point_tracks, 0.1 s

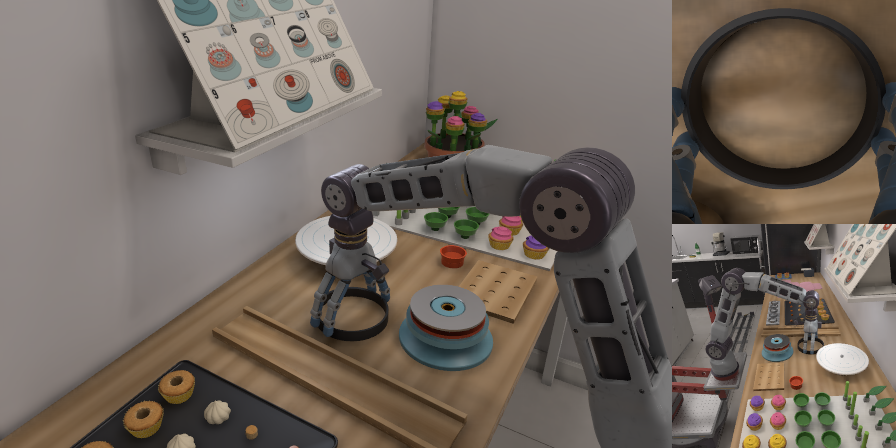R 30 164 1031, 2 88 47, -74 33 -59, 126, tips 19 -76 145, 18 75 145, -18 75 145, -18 -75 145. Camera 652, -2 -88 -47
0: (349.9, 254.5, 0.975)
1: (376.5, 292.3, 1.074)
2: (321.9, 323.9, 0.988)
3: (0.019, -0.076, 0.145)
4: (0.018, 0.075, 0.145)
5: (-0.018, 0.075, 0.145)
6: (-0.018, -0.075, 0.145)

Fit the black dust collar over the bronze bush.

0: (350.8, 243.5, 0.963)
1: (376.7, 283.3, 1.060)
2: (323.7, 313.2, 0.978)
3: (0.019, -0.068, 0.148)
4: (0.018, 0.064, 0.149)
5: (-0.018, 0.064, 0.149)
6: (-0.018, -0.063, 0.149)
